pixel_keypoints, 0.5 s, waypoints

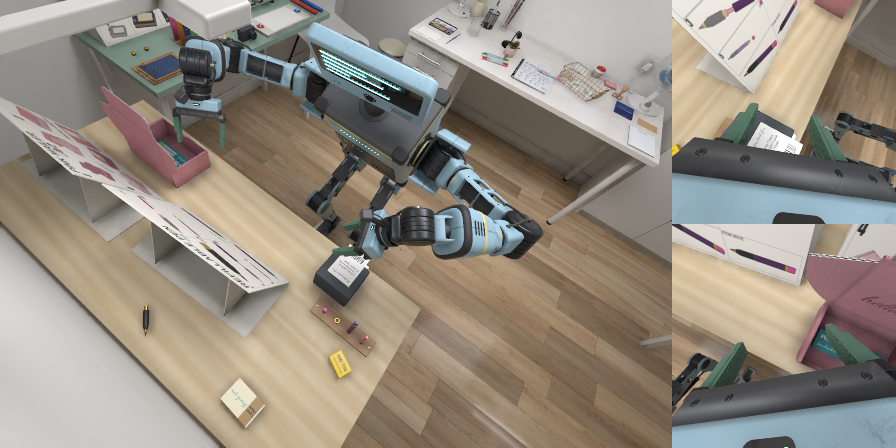R -403 -250 922, -15 86 49, -98 -9 -16, 110. L 18 39 786, -74 15 65, 33 -77 55, 70. Base. Camera 878, 17 -52 -84

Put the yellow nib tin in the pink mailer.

R363311500 L545512500 B517576498
